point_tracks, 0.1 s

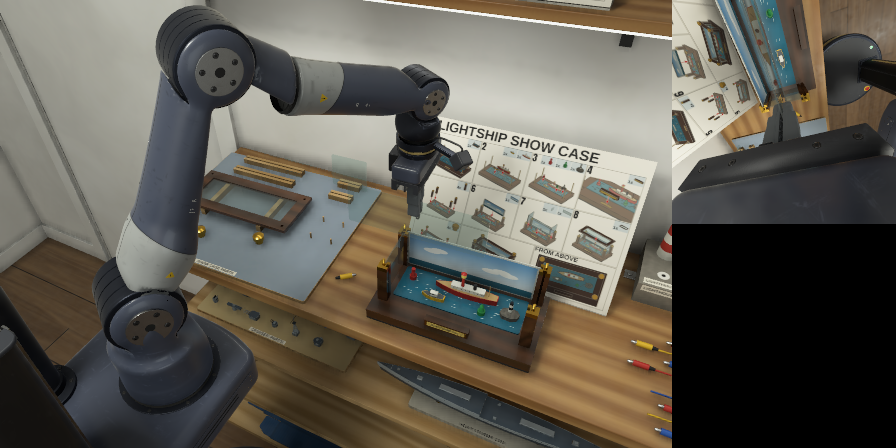R 140 -29 993, 6 75 65, -45 61 -66, 2. Base. Camera 877, -6 -75 -66
0: (416.4, 149.5, 0.914)
1: (416.3, 202.9, 1.000)
2: (411.8, 210.3, 0.985)
base: (0.000, 0.000, 0.000)

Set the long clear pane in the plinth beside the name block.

0: (442.0, 161.1, 0.876)
1: (439.8, 216.1, 0.961)
2: (435.8, 223.3, 0.948)
